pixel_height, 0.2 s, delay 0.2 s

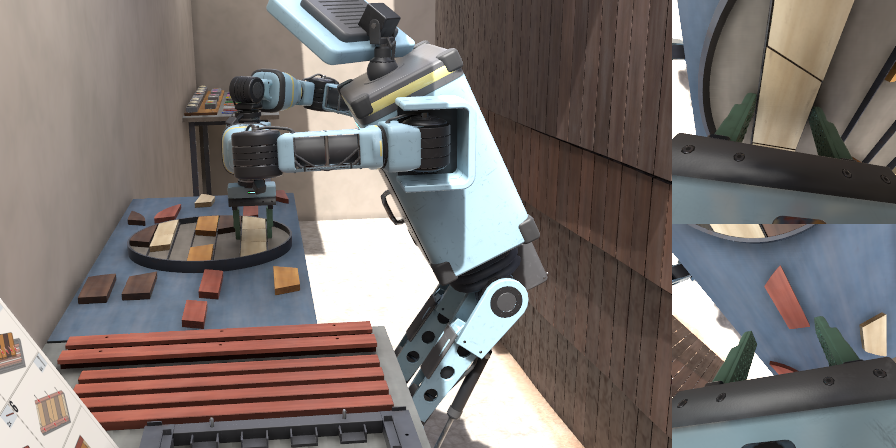R -238 449 2189, 0 100 0, -98 0 18, 70. L -207 551 1907, 0 100 0, -100 0 -9, 64. Base. Camera 583, 0 27 96, 100 2 0

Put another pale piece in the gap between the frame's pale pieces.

R249167134 L253229042500500500499 B500500500
